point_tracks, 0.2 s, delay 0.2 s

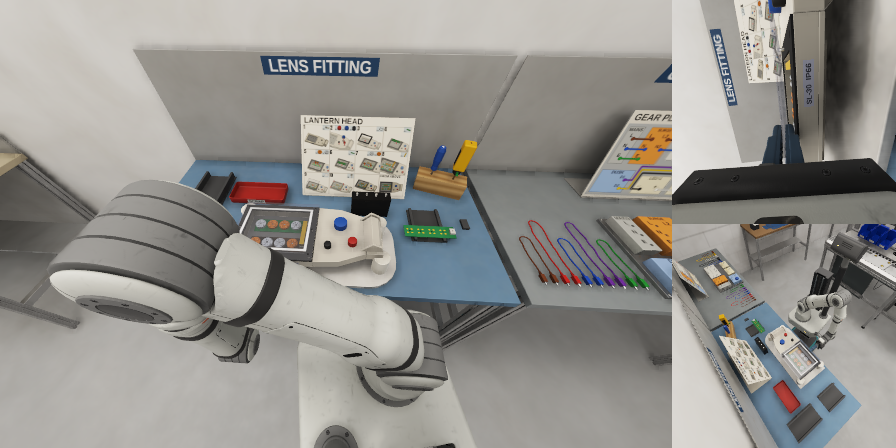R -193 88 625, 5 -74 67, -1 67 74, 4. Base. Head -8 51. Camera 641, 0 -63 -78
0: (252.8, 295.5, 0.544)
1: (264.8, 252.0, 0.616)
2: (266.7, 256.9, 0.634)
base: (0.000, 0.000, 0.000)
head: (-0.141, 0.890)

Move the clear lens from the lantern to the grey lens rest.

0: (252.3, 295.2, 0.542)
1: (264.5, 251.8, 0.615)
2: (266.1, 255.9, 0.630)
